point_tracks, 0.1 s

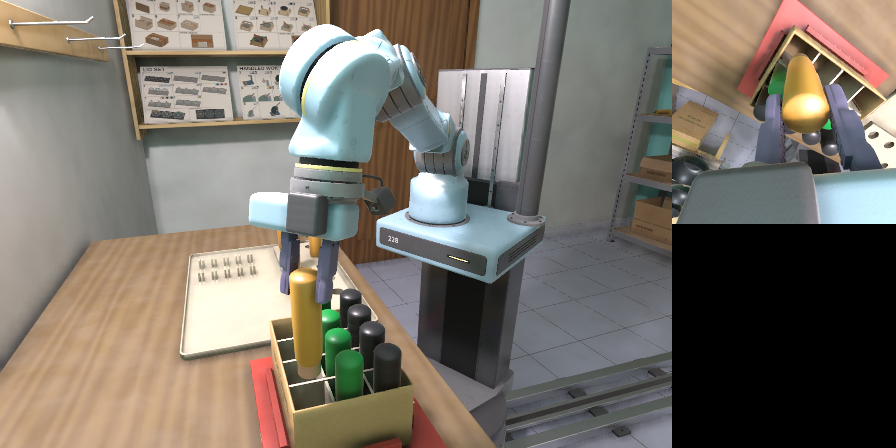R -17 63 410, -8 99 15, -88 -14 46, 30. Camera 427, -2 -94 -33
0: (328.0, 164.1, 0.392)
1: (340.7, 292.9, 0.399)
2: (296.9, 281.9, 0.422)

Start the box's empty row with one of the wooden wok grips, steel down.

0: (327.5, 180.6, 0.395)
1: (337.0, 307.6, 0.402)
2: (298.5, 297.2, 0.423)
